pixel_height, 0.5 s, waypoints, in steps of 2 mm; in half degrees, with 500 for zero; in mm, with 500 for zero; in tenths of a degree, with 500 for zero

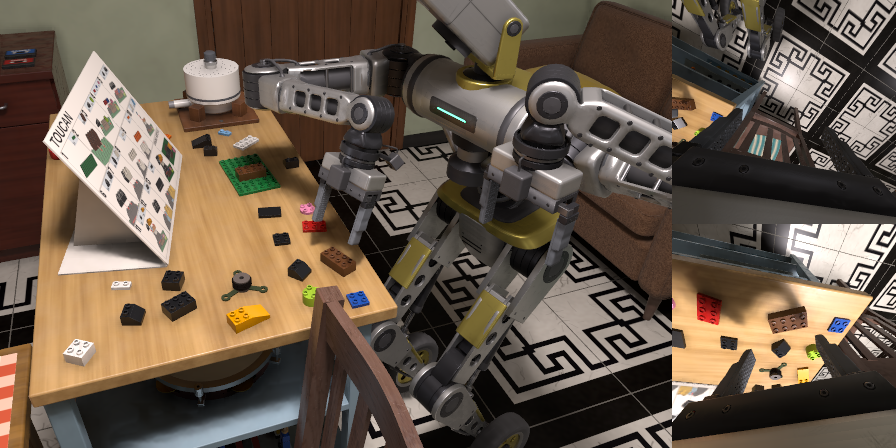R 13 607 859, -26 94 -23, 69 1 -73, 84. L 268 483 671, 0 100 0, 58 0 -82, 110. Base. Camera 1509, 1 57 82, 100 -2 0

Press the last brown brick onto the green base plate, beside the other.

R338235444499500499500 L517233513 B500500500
